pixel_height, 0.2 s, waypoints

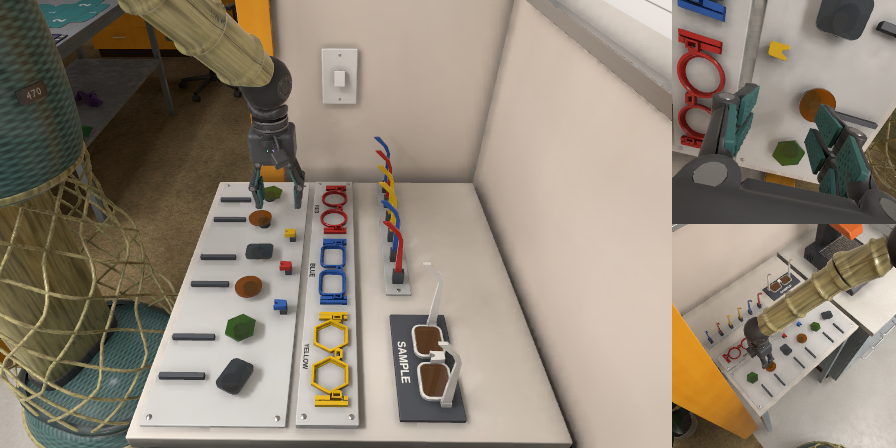R -114 528 728, 1 100 1, -100 1 1, 63. Base. Camera 592, 0 64 77, 100 0 0

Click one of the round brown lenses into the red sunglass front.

R260197064500500501500 B500500500
